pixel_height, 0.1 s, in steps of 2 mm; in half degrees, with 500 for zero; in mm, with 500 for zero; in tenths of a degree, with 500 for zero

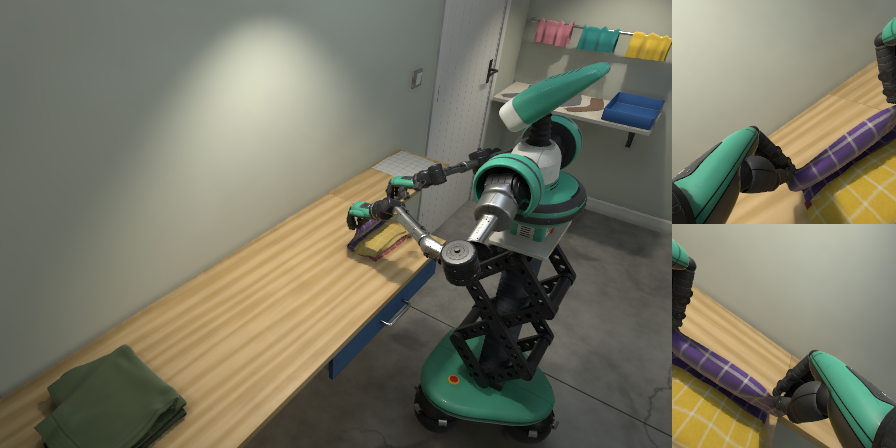R 216 953 1580, -30 95 10, -78 -31 54, 0, tips 15 39 125, 23 50 125, 3 48 125, -12 47 122, -28 49 109. L 90 952 1422, -17 95 27, 71 30 -64, 0, tips 15 -42 125, 23 -48 125, 4 -50 126, -12 -47 122, -28 -49 109. Base. Camera 1924, 1 56 83, 100 -1 0

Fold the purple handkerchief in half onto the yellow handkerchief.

R392203481502500502500t501516494i498491496m501497498r500500500l500501500 L360227480502500502500t502482493i497509496m500507496r500501500l500500500 B500500500
